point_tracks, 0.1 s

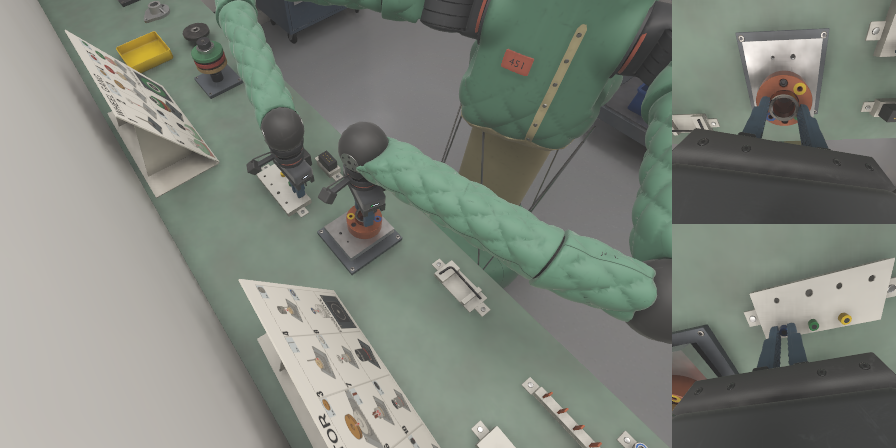R -95 -85 969, 7 53 85, -59 -67 46, 11. L 62 -25 851, 7 52 85, -35 -79 51, 40. Base. Camera 809, -7 -52 -85
0: (289.2, 157.3, 0.868)
1: (300.8, 193.1, 0.962)
2: (294.1, 185.4, 0.977)
10: (362.6, 177.8, 0.749)
11: (357.9, 201.3, 0.866)
12: (368.4, 222.2, 0.836)
base: (0.000, 0.000, 0.000)

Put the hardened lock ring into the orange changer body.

0: (289.3, 157.5, 0.868)
1: (299.6, 192.0, 0.965)
2: (295.2, 186.9, 0.975)
10: (362.5, 178.9, 0.753)
11: (361.2, 208.9, 0.860)
12: (364.7, 215.9, 0.850)
